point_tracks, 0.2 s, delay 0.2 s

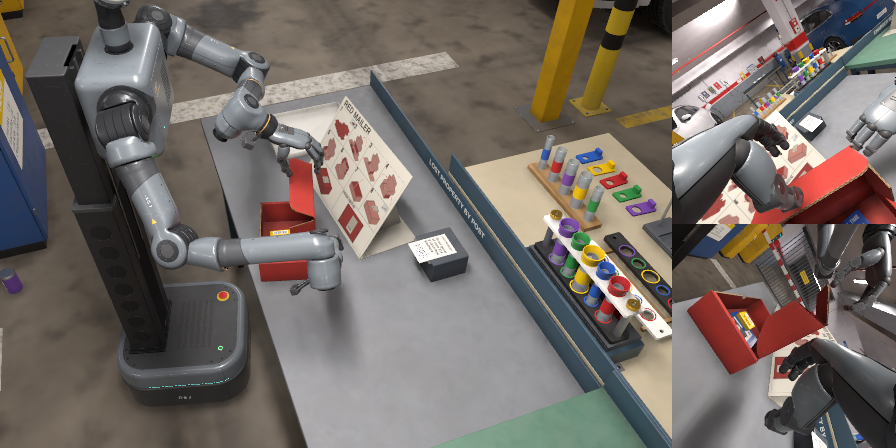R -9 104 1609, 30 40 87, -25 -84 48, 55, tips 17 11 124, 27 82 124, 6 83 125, -16 84 121. L -86 -142 1607, 19 73 66, -98 18 8, 56, tips 17 -10 123, 27 -83 125, 6 -83 124, -16 -83 121. Base. Camera 1353, 0 -70 -71
0: (316.5, 246.2, 1.505)
1: (335.3, 275.9, 1.591)
2: (328.2, 250.6, 1.627)
3: (0.017, 0.011, 0.124)
4: (0.027, 0.082, 0.124)
5: (0.006, 0.083, 0.125)
6: (-0.016, 0.084, 0.121)
10: (291.0, 130.0, 1.528)
11: (287.7, 171.0, 1.610)
12: (316.1, 165.5, 1.604)
13: (0.017, -0.010, 0.123)
14: (0.027, -0.083, 0.125)
15: (0.006, -0.083, 0.124)
16: (-0.016, -0.083, 0.121)
base: (0.000, 0.000, 0.000)

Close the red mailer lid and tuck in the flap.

0: (318.8, 237.6, 1.531)
1: (337.2, 267.4, 1.617)
2: (330.4, 242.6, 1.653)
4: (0.027, 0.083, 0.124)
6: (-0.016, 0.083, 0.121)
10: (296.2, 135.3, 1.541)
11: (291.9, 175.7, 1.623)
12: (319.9, 170.8, 1.618)
13: (0.017, -0.012, 0.123)
14: (0.027, -0.082, 0.125)
15: (0.006, -0.081, 0.125)
16: (-0.016, -0.082, 0.121)
